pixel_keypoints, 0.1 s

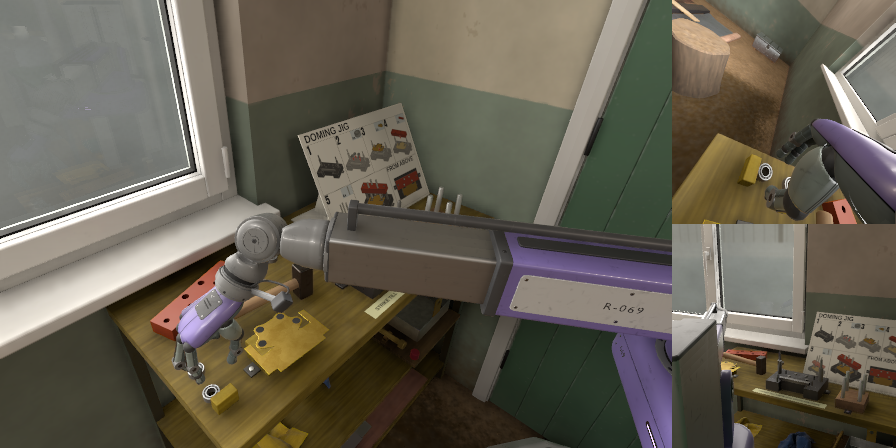R -195 225 630, -1 83 56, -84 29 -46, 39, tips 15 19 122, 24 73 123, 6 73 123, -9 32 79, -18 33 70. Base. Camera 1367, 3 -84 -55

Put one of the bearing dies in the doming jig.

R360648507389710508357738505t500503500i500500500m500500500r500500499l500500501
